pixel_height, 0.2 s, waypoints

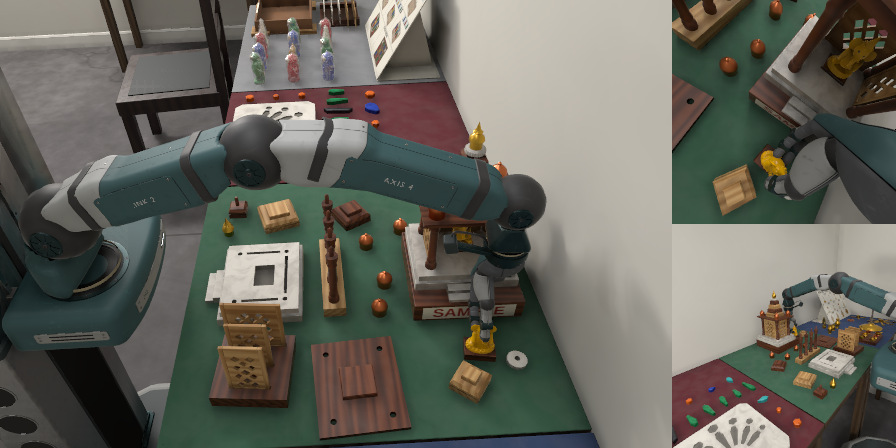R 209 709 542, -7 80 -60, 9 60 79, 26, tips 15 25 125, 24 65 126, 6 68 125. Base. Camera 766, -2 66 75, 100 4 0

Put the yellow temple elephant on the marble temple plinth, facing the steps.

R482327057500500500482t502517495i499495498m500493498 B500500500
